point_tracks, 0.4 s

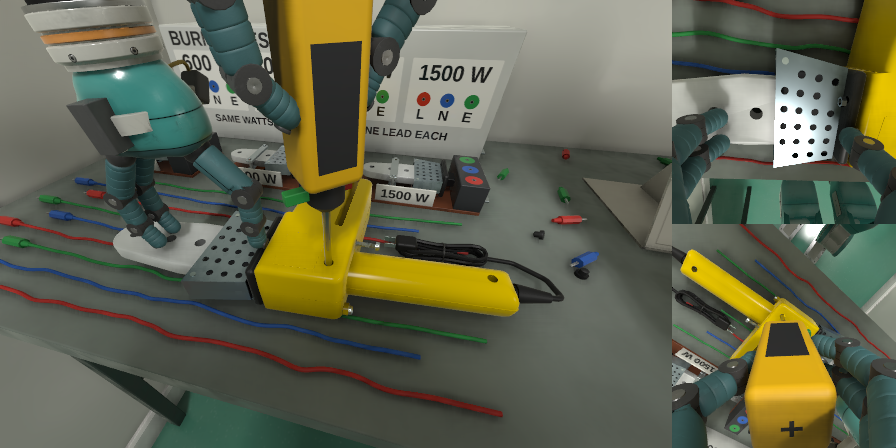R -6 -75 144, -2 77 64, -88 29 -38, 35, tips 0 -24 144, 12 28 146, -12 27 146. L -131 7 263, 8 77 64, 98 6 -19, 90, tips 0 54 146, 12 -53 147, -12 -53 147. Base. Head 14 40. Camera 245, 0 -77 -64
0: (321.2, -422.6, 0.067)
1: (364.6, 83.2, 0.155)
2: (276.4, 92.5, 0.134)
3: (0.000, -0.024, 0.144)
4: (0.012, 0.028, 0.146)
5: (-0.012, 0.027, 0.146)
10: (139.6, 104.7, 0.186)
11: (255.6, 233.5, 0.252)
12: (159.1, 226.7, 0.273)
13: (0.000, 0.054, 0.146)
14: (0.012, -0.053, 0.147)
15: (-0.012, -0.053, 0.147)
base: (0.000, 0.000, 0.000)
head: (0.237, 0.697)

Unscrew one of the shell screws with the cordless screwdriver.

0: (329.1, -358.1, 0.073)
1: (357.0, 95.1, 0.158)
2: (296.0, 103.1, 0.142)
3: (0.000, 0.015, 0.122)
4: (0.012, -0.007, 0.132)
5: (-0.012, -0.008, 0.132)
10: (155.1, 129.2, 0.195)
11: (248.3, 250.4, 0.264)
12: (165.3, 238.7, 0.277)
13: (0.000, 0.050, 0.148)
